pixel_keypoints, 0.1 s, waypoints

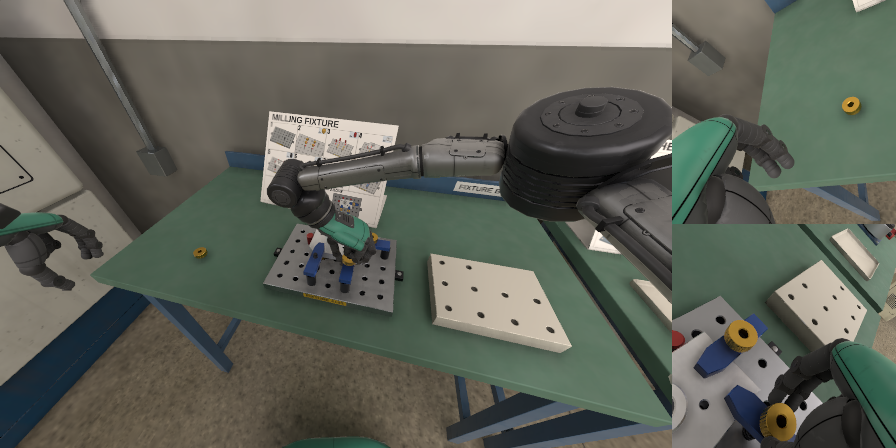R 30 71 499, 0 75 66, 100 0 0, 26, tips 14 25 125, 24 65 125, 6 68 126, -10 43 56, -22 41 51. L -431 71 374, 0 75 66, 20 65 -73, 50, tips 15 -15 125, 23 -79 126, 6 -79 125, -10 -40 66, -21 -39 60. Base. Head -2 35. Camera 471, 0 -75 -66

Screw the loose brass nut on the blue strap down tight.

R516484497502552482524542511t499498500i500503500m500503500r500500500l501498502 L175477503230586506255541497t500500500i500500500m500499500r500501500l500500500 B500500500 E503500
